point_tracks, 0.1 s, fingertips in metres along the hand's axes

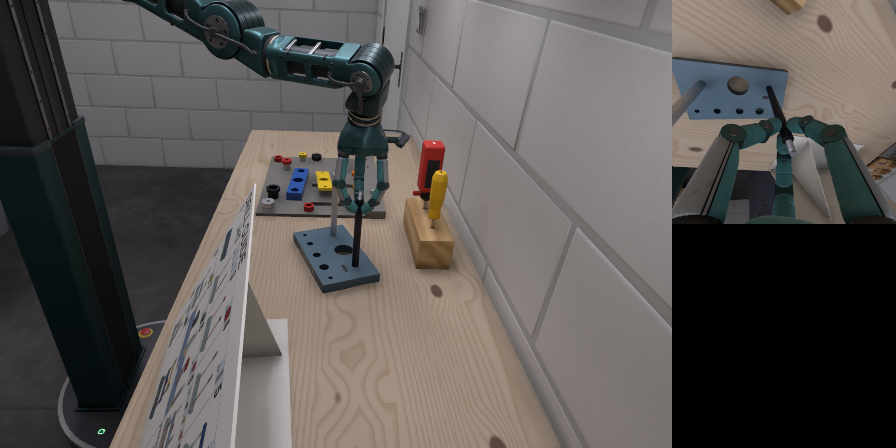R 43 -36 833, -4 97 23, 1 23 -97, 8, tips 0 -12 153, 11 6 153, -11 6 152. Base. Camera 547, 4 -86 -51
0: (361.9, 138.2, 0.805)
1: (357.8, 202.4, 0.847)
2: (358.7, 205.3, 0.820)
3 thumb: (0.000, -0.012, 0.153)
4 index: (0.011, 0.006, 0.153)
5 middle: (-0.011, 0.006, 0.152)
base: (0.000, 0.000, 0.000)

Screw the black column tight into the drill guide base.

0: (371.5, 139.6, 0.801)
1: (361.2, 203.4, 0.842)
2: (356.6, 204.7, 0.824)
3 thumb: (0.000, 0.004, 0.144)
4 index: (-0.009, -0.006, 0.139)
5 middle: (0.008, -0.004, 0.139)
